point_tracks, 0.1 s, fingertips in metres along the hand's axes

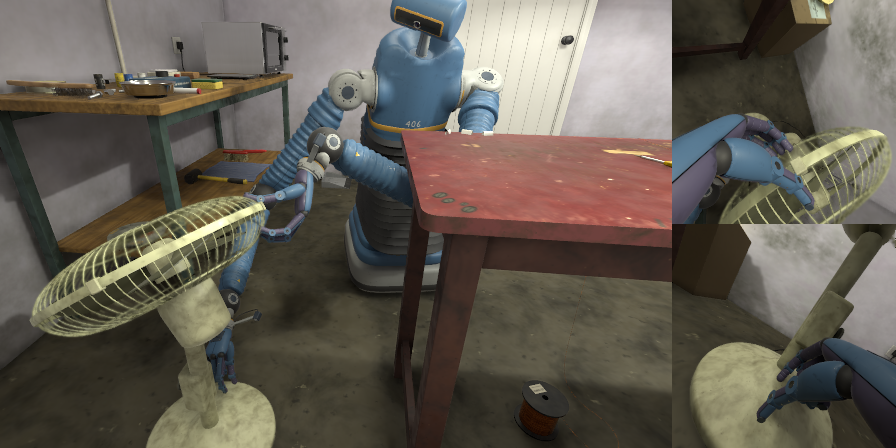R -304 455 1009, 19 98 -1, -14 2 -99, 26, tips 16 12 144, 15 70 142, 6 35 79, -9 32 71. L -164 -21 741, -85 34 -40, -35 -94 -5, 63, tips 14 -1 143, 23 -76 141, 7 -82 141, -10 -83 138. Camera 928, 1 -90 -44
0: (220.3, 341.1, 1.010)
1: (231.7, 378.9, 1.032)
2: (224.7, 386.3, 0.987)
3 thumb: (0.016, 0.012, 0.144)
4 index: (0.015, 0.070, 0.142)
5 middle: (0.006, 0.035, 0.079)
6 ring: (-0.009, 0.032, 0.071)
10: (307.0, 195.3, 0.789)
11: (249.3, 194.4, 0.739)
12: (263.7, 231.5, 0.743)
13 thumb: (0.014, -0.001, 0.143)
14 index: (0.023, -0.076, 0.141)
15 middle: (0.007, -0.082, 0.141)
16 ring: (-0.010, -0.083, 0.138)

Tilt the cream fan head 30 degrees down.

0: (229.1, 345.4, 1.015)
1: (239.9, 383.3, 1.035)
2: (233.3, 390.6, 0.991)
3 thumb: (0.015, 0.012, 0.144)
6 ring: (-0.009, 0.031, 0.070)
10: (306.0, 196.0, 0.791)
11: (249.6, 197.7, 0.740)
12: (260.9, 228.3, 0.744)
13 thumb: (0.014, -0.004, 0.144)
15 middle: (0.006, -0.081, 0.141)
16 ring: (-0.010, -0.082, 0.137)
